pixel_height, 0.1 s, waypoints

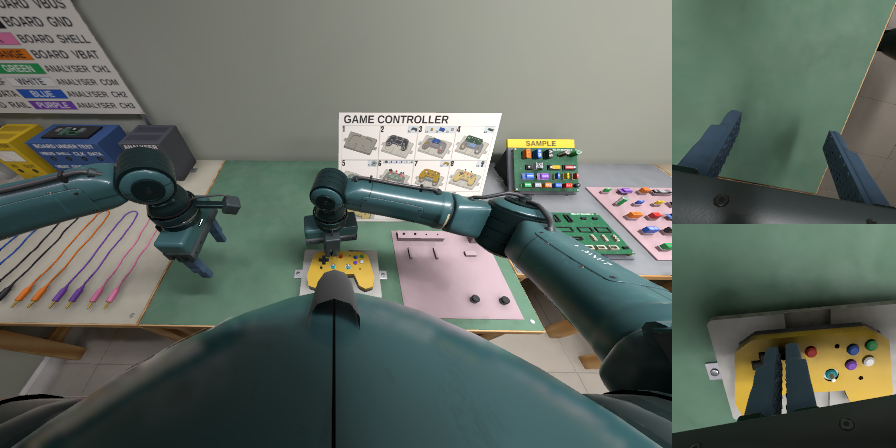R -12 484 296, 0 100 0, 99 0 12, 6. L -258 408 243, 0 100 0, -1 0 -100, 74. Base. Head 0 52. Camera 536, 0 78 62, 100 0 0

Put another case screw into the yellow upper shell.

R330251050500500500501 L212253128499499500500 B500500500 E498499
